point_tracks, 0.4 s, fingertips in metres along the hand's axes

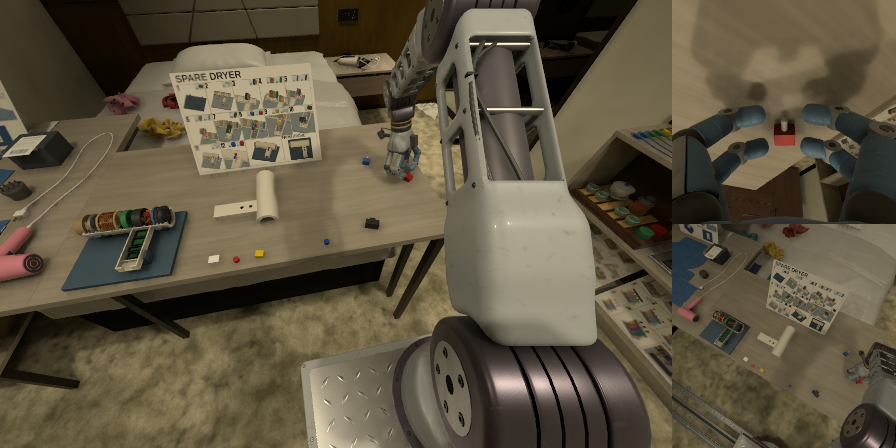R 225 -171 837, 20 76 62, 70 -55 45, 31, tips 18 -24 131, 18 24 131, -18 24 131, -18 -24 130. Base. Camera 559, 0 -63 -78
0: (400.6, 137.3, 0.762)
1: (397.4, 175.6, 0.825)
2: (406.3, 168.5, 0.848)
3 thumb: (0.018, -0.024, 0.131)
4 index: (0.018, 0.024, 0.131)
5 middle: (-0.018, 0.024, 0.131)
6 ring: (-0.018, -0.024, 0.130)
base: (0.000, 0.000, 0.000)

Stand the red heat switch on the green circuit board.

0: (400.1, 139.7, 0.768)
1: (398.2, 176.6, 0.834)
2: (404.7, 171.3, 0.851)
3 thumb: (0.018, -0.018, 0.131)
4 index: (0.018, 0.017, 0.131)
5 middle: (-0.018, 0.017, 0.131)
6 ring: (-0.018, -0.017, 0.130)
